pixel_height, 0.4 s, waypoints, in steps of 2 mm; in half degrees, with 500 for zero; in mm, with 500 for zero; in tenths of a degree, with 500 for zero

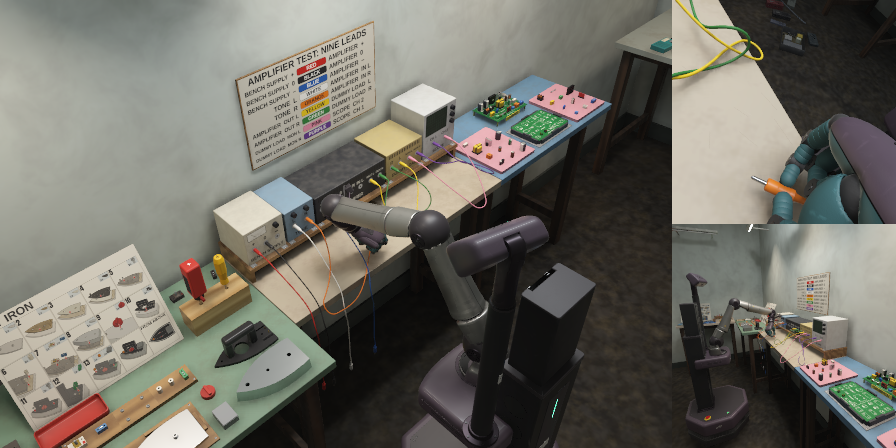R 32 1294 1388, -4 96 26, 98 9 -16, 0, tips 18 35 106, 19 55 108, 7 45 63, -10 42 56, -22 41 51. Base. Camera 2113, -4 65 76, 100 6 0

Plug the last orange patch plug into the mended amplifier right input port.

R370219443511452499500t500506498i501494496m500500500r500500500l501499500
